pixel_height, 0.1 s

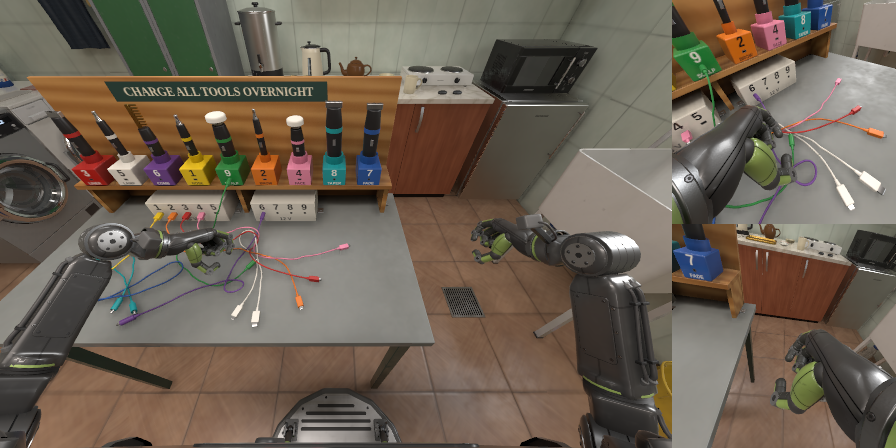R 338 442 346, -42 89 17, 28 -5 96, 17, tips 17 25 107, 17 69 107, 6 44 74, -10 40 66, -21 39 60. L -282 478 330, 45 88 -13, -34 4 -94, 16, tips 17 -25 106, 17 -69 108, 6 -43 74, -10 -40 66, -21 -39 59. Base. Head 0 46. Camera 556, 0 72 70, 100 0 0

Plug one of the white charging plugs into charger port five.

R471247114500500500501t500500500i500500500m500500499r500500500l500500499 L228264077500519500501t499500500i500499500m500500500r500500500l500500500 B500500500 E499500
